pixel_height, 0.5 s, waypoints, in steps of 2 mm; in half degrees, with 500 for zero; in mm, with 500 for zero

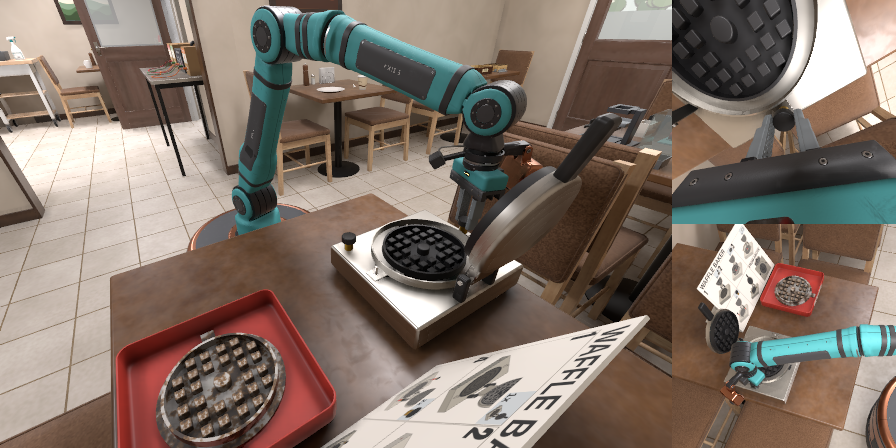R 269 348 553, 0 100 0, -21 0 98, 28. Camera 1200, -1 54 84, 100 2 0

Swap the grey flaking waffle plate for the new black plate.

R465218426500571500492
